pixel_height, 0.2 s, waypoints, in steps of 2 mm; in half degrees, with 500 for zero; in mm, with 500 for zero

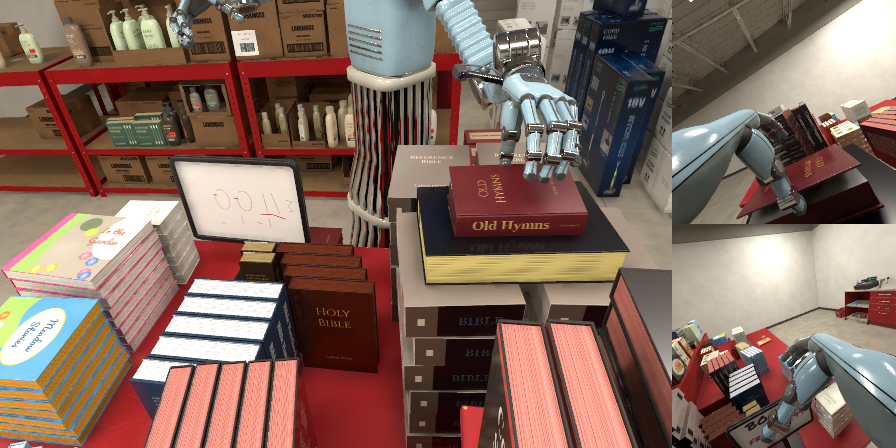R -297 206 1103, 56 63 -54, -73 8 -67, 108, tips 16 23 126, 25 155 127, 7 155 127, -11 156 122, -28 156 103. L 226 325 564, -20 89 -41, 0 42 91, 108, tips 16 -26 127, 25 -153 127, 7 -154 127, -11 -154 122, -27 -154 105. Camera 1597, -5 58 82, 100 9 0

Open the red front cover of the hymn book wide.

R213026695 L522157645500500500500t500500500i500500500m500500500r500500500l500499499
